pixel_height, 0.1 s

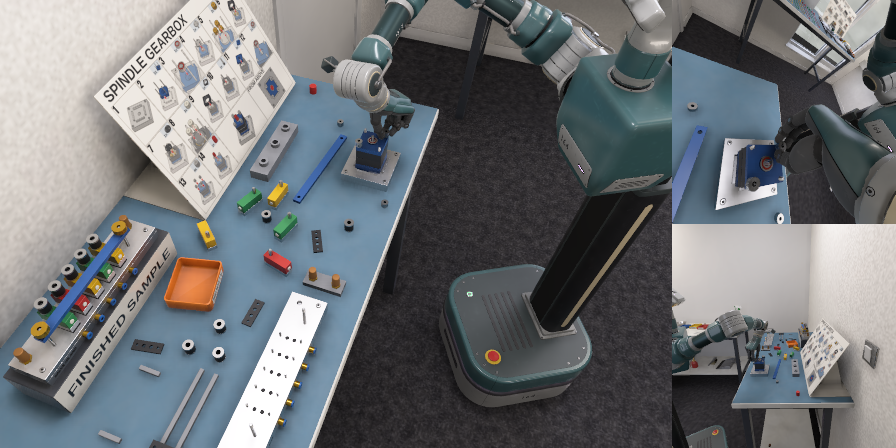R 110 808 885, 0 100 0, 74 0 67, 7, tips 14 36 124, 24 58 124, 6 58 124, -10 43 56, -22 42 51. Base. Camera 915, 0 79 61, 100 0 0

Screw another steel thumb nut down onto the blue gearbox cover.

R384130107500561499493t504510497i499497499m500497499r500500500l501499500 B500500500
